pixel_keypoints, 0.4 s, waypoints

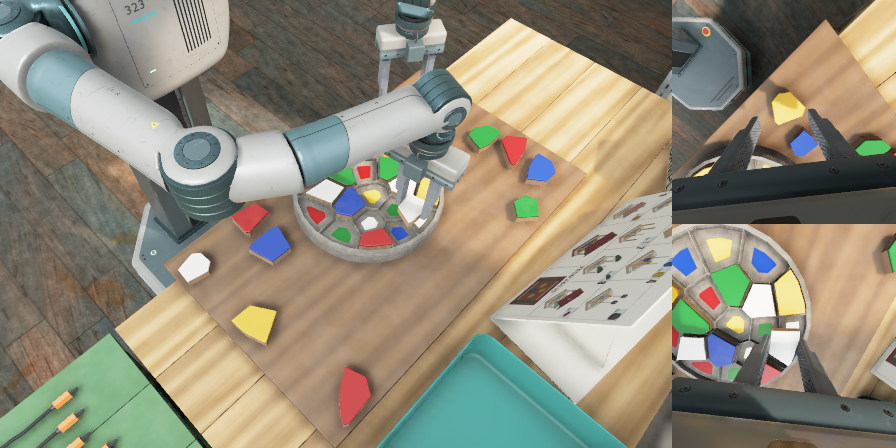R 143 -36 948, -1 53 85, 81 50 -30, 43. L 144 -285 1124, -1 54 84, 98 -15 10, 76. Base. Camera 879, 0 -54 -84

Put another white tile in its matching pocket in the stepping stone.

R595408509572461505598477511 L574239512589301510546309511 B500500500
